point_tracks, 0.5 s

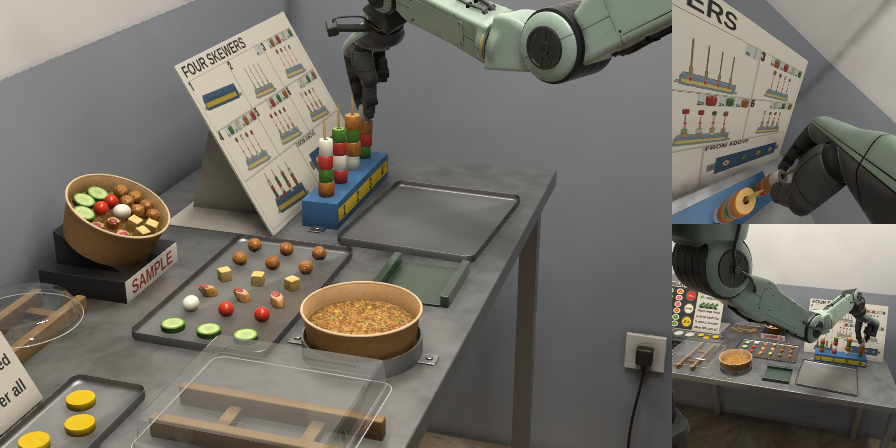R 49 -205 1910, 6 90 42, -26 -39 88, 9, tips 19 36 148, 21 74 150, 9 54 76, -14 52 67. Base. Camera 672, -2 -93 -38
0: (360.2, 35.7, 1.859)
1: (366.1, 106.4, 1.897)
2: (361.4, 101.4, 1.923)
3: (0.019, 0.036, 0.148)
4: (0.021, 0.074, 0.150)
5: (0.009, 0.054, 0.076)
6: (-0.014, 0.052, 0.067)
base: (0.000, 0.000, 0.000)

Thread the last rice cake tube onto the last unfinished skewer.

0: (369.3, 27.5, 1.856)
1: (376.9, 100.4, 1.884)
2: (368.3, 91.6, 1.929)
3: (0.020, 0.019, 0.148)
4: (0.019, 0.091, 0.150)
5: (0.008, 0.053, 0.086)
6: (-0.013, 0.048, 0.077)
